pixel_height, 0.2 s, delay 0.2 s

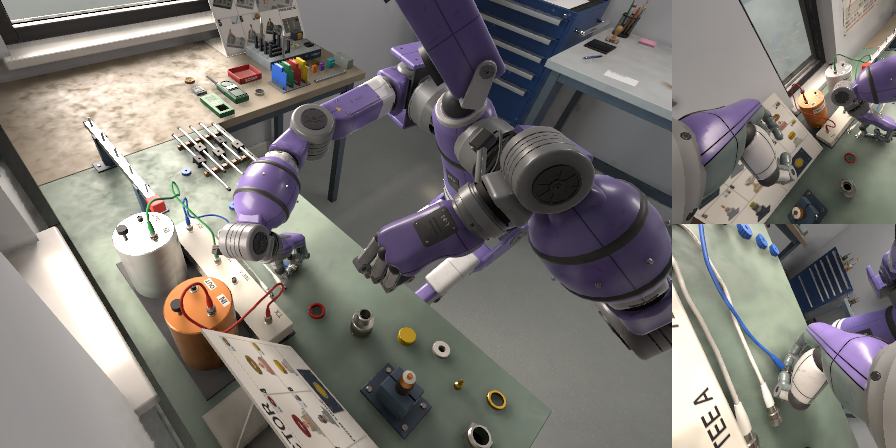R -19 723 522, 33 93 -12, 36 0 93, 1, tips 18 35 105, 18 58 107, 7 44 69, -10 40 61. L 115 403 299, -5 99 13, 94 0 33, 13, tips 17 -27 106, 17 -67 107, 7 -44 74, -10 -40 66. Base. Camera 720, 8 73 68, 99 -11 0

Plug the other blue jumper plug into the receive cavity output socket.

R290260023505494517499t501511495i503488494m500500496r500501496 L389271317i500500500m500500500r500500499 B500500500
